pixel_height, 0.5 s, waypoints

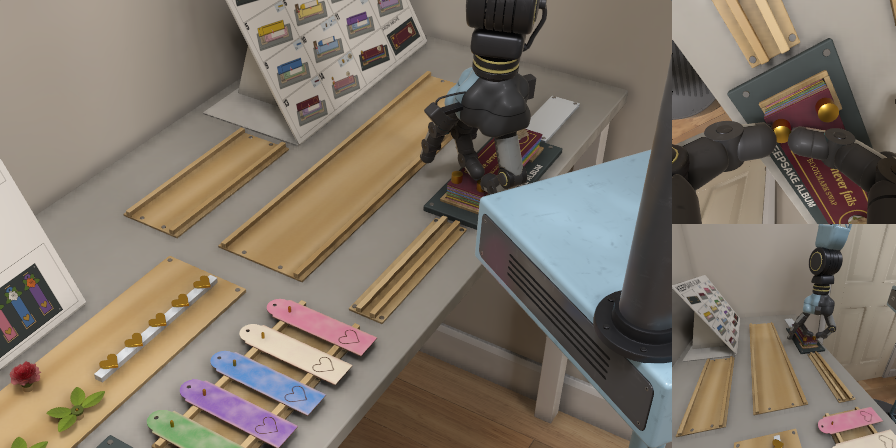R 198 802 1178, -2 100 3, -45 -3 89, 8, tips 0 -18 158, 30 96 176, 0 13 160, -30 95 176. Camera 853, 0 60 80, 100 1 0

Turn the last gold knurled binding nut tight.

R481178053500473500501t500499500i500500500m500501500r500501499
